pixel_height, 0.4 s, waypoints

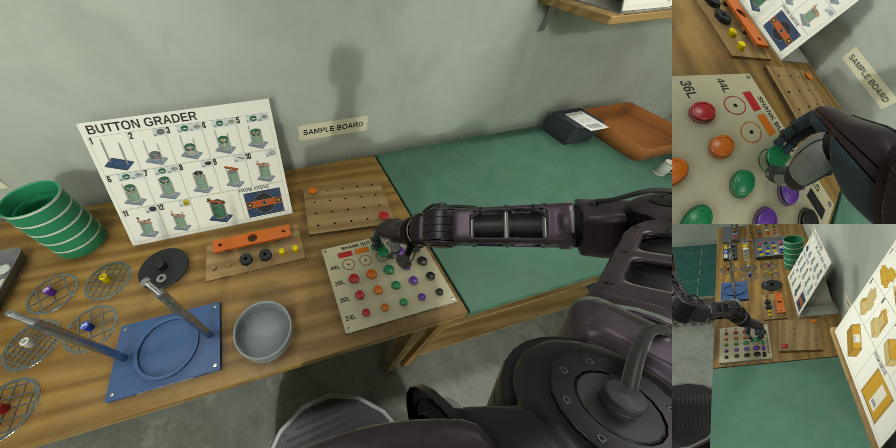R 116 548 360, 0 100 0, -62 0 79, 22, tips 13 21 104, 20 56 105, 5 55 106, -8 35 48, -18 34 44. Base. Head -20 51. Camera 583, 0 78 63, 100 0 0

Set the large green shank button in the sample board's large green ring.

R383250031500500500485t501508498i499496499m500497499r500500500l500500500 E501500
